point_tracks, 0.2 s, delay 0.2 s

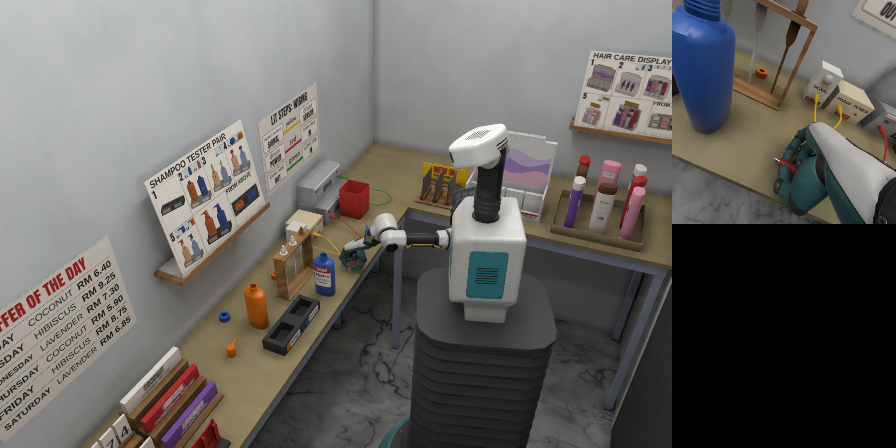R 57 165 1972, -9 92 38, -87 -25 42, 0, tips 18 38 105, 18 58 107, 7 45 63, -10 42 56, -22 42 51. Base. Camera 1264, -4 -82 -57
0: (353.9, 238.1, 1.927)
1: (353.0, 268.8, 1.968)
2: (348.2, 267.2, 1.976)
3: (0.018, 0.038, 0.105)
4: (0.018, 0.058, 0.107)
5: (0.007, 0.045, 0.063)
6: (-0.010, 0.042, 0.056)
7: (-0.022, 0.042, 0.051)
base: (0.000, 0.000, 0.000)

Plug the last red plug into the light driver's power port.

0: (350.2, 244.5, 1.900)
1: (349.4, 275.5, 1.940)
2: (344.5, 273.9, 1.949)
3: (0.019, 0.050, 0.099)
4: (0.021, 0.046, 0.100)
5: (0.007, 0.044, 0.064)
6: (-0.010, 0.043, 0.056)
7: (-0.021, 0.042, 0.051)
